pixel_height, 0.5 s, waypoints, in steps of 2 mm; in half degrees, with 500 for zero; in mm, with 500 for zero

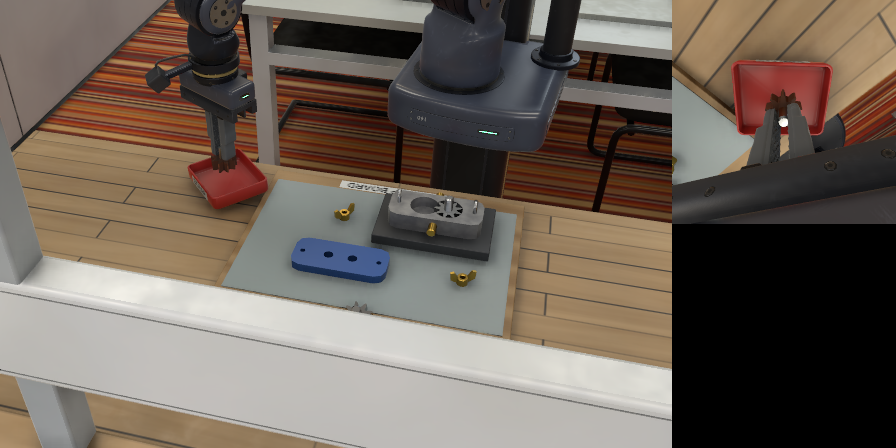R -166 635 977, 0 100 0, -75 0 66, 11. Camera 1544, 0 62 78, 100 0 0

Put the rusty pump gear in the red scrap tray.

R223152450500500500489
